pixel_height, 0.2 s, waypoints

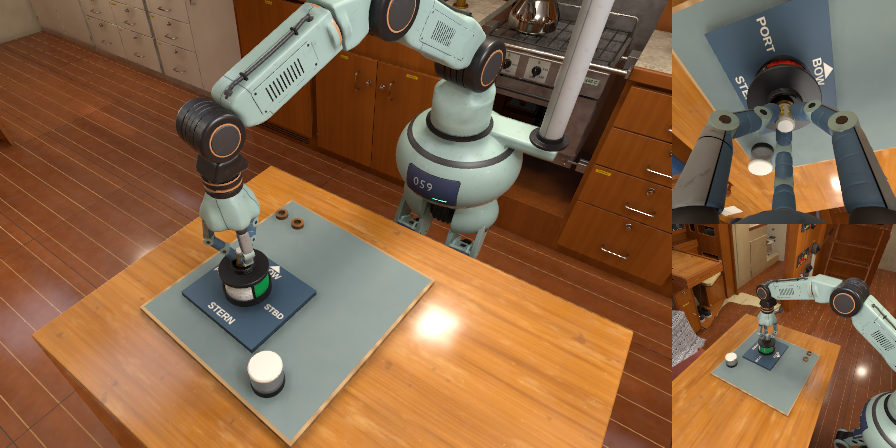R -170 583 552, 2 100 1, 100 -2 6, 12, tips 0 -12 145, 12 8 146, -13 7 146. Base. Camera 713, 0 68 73, 100 0 0

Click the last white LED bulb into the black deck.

R239251132500500500502t500518489i476486483m524487484 B500500500
